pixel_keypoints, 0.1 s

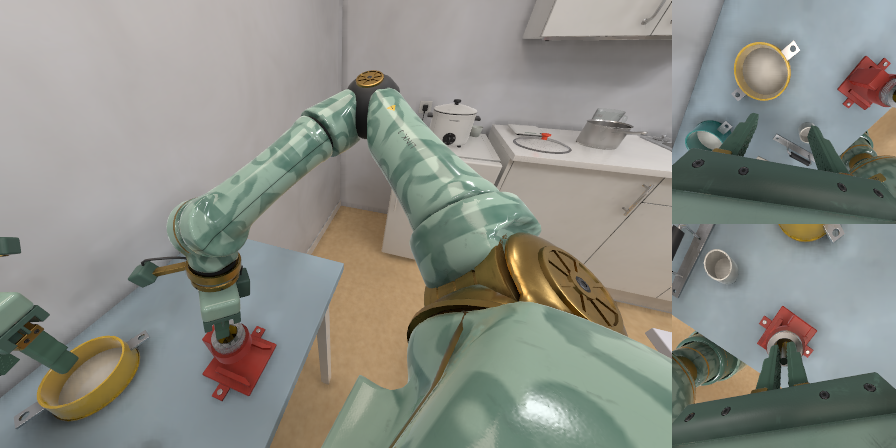R -198 178 402, -18 84 51, -48 -53 70, 10. L -400 183 305, 0 80 60, 100 -1 2, 70. Base. Head -56 37. Camera 517, 0 -80 -61

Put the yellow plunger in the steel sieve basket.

R380577500388669483384634516 L121627499 B500500500
